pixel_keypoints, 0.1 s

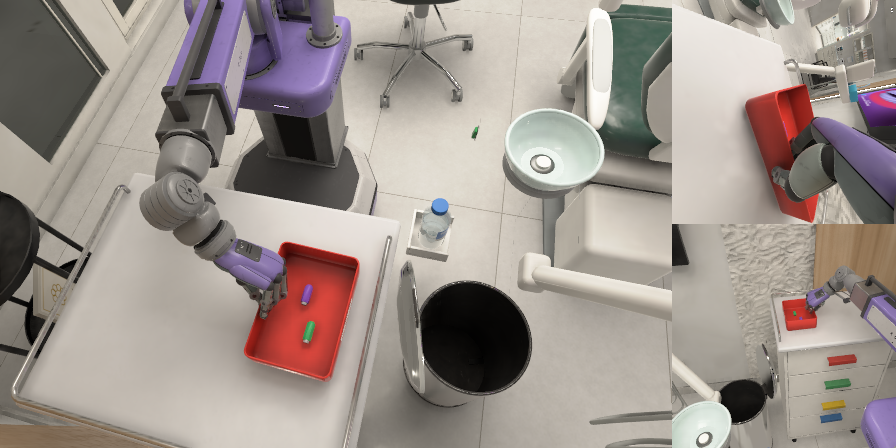R -117 128 725, -1 82 57, 100 2 -1, 0, tips 17 41 121, 21 55 121, 5 51 122, -12 48 119, -28 51 106. Camera 1648, -8 -44 -90

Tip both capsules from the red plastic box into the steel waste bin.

R420520475420608477435608477t501525487i499482493m500493497r501496498l500500500
